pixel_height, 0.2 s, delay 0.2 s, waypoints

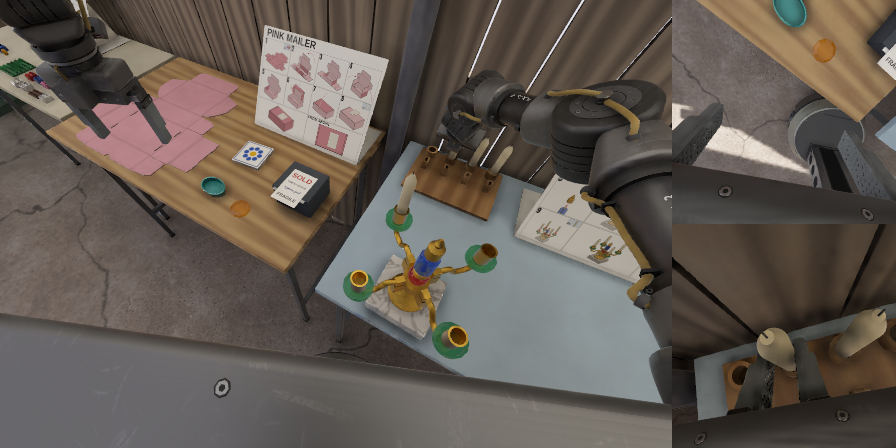R 363 543 640, 36 76 54, 83 0 -56, 20. L -366 320 402, 0 100 0, 99 0 -12, 110. Base. Camera 634, 0 84 54, 100 0 0

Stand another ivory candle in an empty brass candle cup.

R465126146499500500480 L131132315 B500500500
